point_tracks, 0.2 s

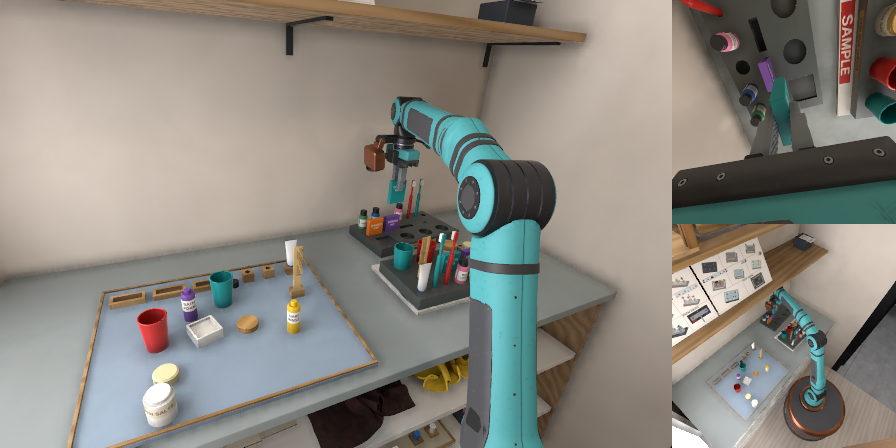R 196 -124 1128, -6 91 42, 45 40 -80, 14. Camera 557, 5 -91 -42
0: (402.0, 146.4, 1.077)
1: (393.6, 182.4, 1.141)
2: (400.0, 185.8, 1.114)

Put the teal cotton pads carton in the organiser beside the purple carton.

0: (415.2, 147.1, 1.119)
1: (406.8, 181.9, 1.182)
2: (413.1, 184.9, 1.156)
